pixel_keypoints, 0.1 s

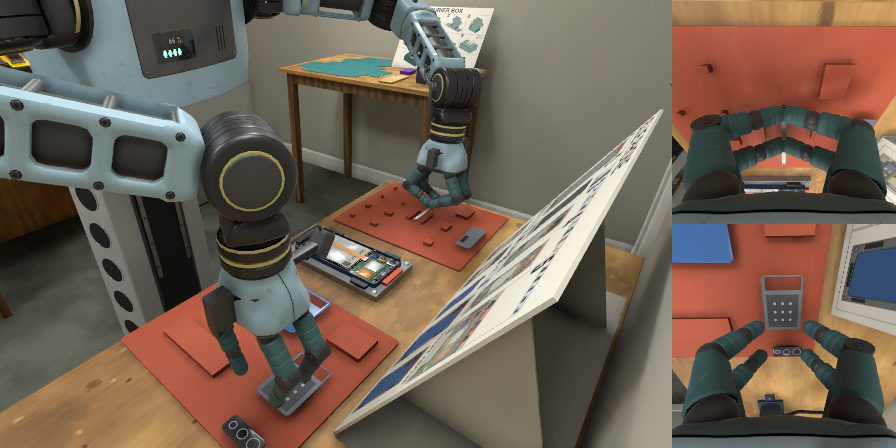R -65 145 424, 1 86 51, 75 33 -57, 39, tips 19 -28 131, 19 27 131, -19 27 131, -19 -28 131. L 185 -28 795, -6 90 43, 77 32 -56, 0, tips 19 6 109, 19 -6 109, -19 -6 108, -19 6 109. Base. Camera 405, -2 -86 -51

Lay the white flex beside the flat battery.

R422571500418691497454733503t500500500i500500500m500500500r500500500 L607374487600470488591465488t500496498i500506496m500505496r500494496 B500500500
